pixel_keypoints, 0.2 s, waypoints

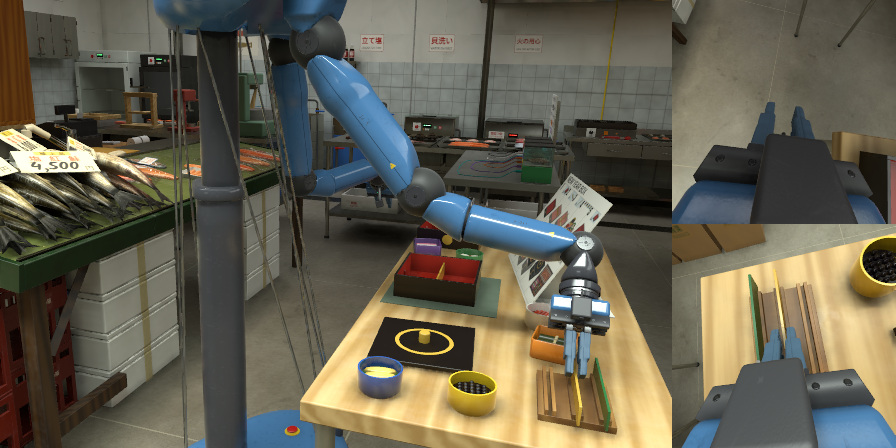R 406 246 977, -22 88 -43, -95 -10 29, 10. L 176 -76 2077, 20 50 84, 95 10 -29, 27. Base. Camera 1345, 2 -97 -25

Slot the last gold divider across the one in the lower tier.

R740616500743716501731713499 B500500500
